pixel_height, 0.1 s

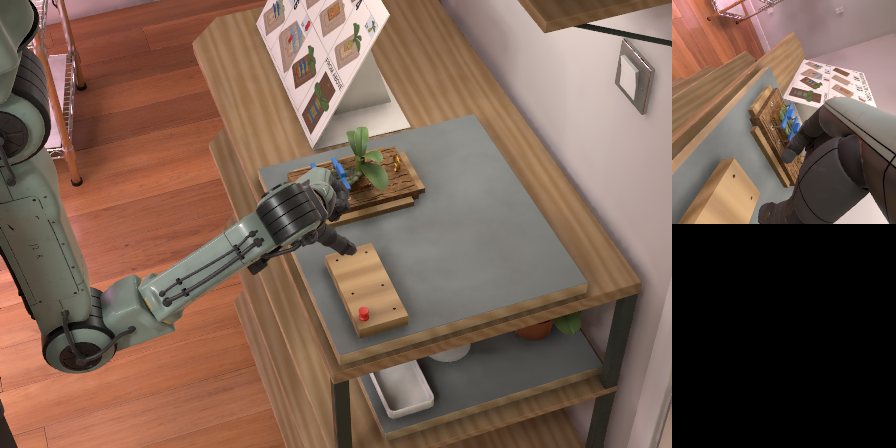R -43 1256 1231, 51 84 21, -32 -5 95, 34, tips 20 19 149, 20 93 150, 8 53 90, -13 48 80. Base. Camera 1372, -3 71 70, 100 4 0

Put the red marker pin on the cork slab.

R347255110502500499501t500500500i500500500m500500500r500500500 B500500500
